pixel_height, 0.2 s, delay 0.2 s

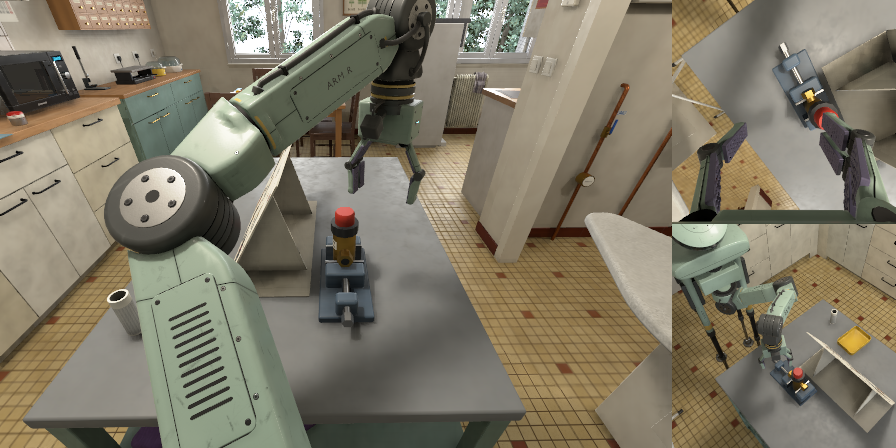R 82 239 470, 0 100 0, -87 0 49, 90. Base. Camera 487, 0 55 83, 100 0 0

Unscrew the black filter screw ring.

R355188229500534500500 B500500500
